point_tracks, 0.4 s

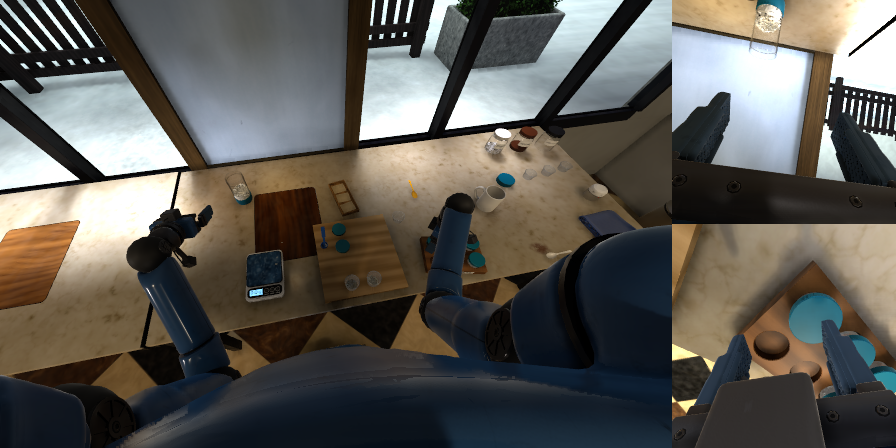R 363 67 904, 1 54 84, 57 -69 44, 68. L -422 -30 709, -15 -42 90, -98 16 -10, 94. Base. Head -10 57. Camera 894, 0 -54 -84
0: (445.3, 223.5, 0.803)
1: (428.4, 249.8, 0.884)
2: (437.8, 232.5, 0.923)
10: (171.1, 231.1, 0.602)
11: (168.9, 215.7, 0.704)
12: (209.8, 209.7, 0.715)
base: (0.000, 0.000, 0.000)
head: (-0.181, 1.001)

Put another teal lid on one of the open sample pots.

0: (415.3, 217.2, 0.820)
1: (401.2, 243.6, 0.901)
2: (411.5, 226.9, 0.940)
10: (171.0, 231.1, 0.602)
11: (168.9, 215.7, 0.704)
12: (209.8, 209.7, 0.715)
head: (-0.181, 1.000)
